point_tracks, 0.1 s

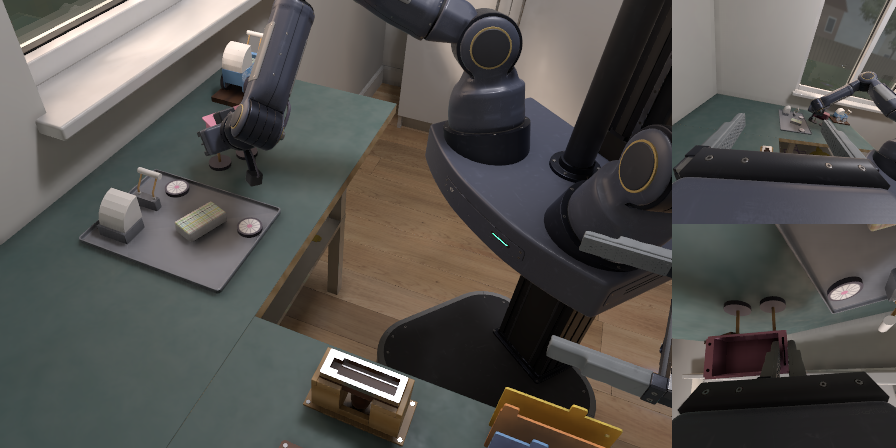R -240 -170 1088, -50 -4 87, -81 39 -45, 10. L 214 61 475, -88 -30 38, 47 -70 54, 110. Camera 724, 3 -72 -69
0: (235.4, 131.3, 0.984)
1: (221.9, 135.6, 1.095)
2: (208.3, 140.4, 1.082)
10: (739.0, 345.4, 0.429)
11: (595.6, 239.6, 0.510)
12: (561.4, 354.4, 0.440)

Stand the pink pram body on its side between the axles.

0: (235.2, 133.8, 0.988)
1: (219.5, 138.5, 1.096)
2: (210.5, 141.8, 1.087)
10: (738.9, 345.1, 0.429)
11: (595.5, 239.5, 0.510)
12: (561.5, 354.4, 0.440)
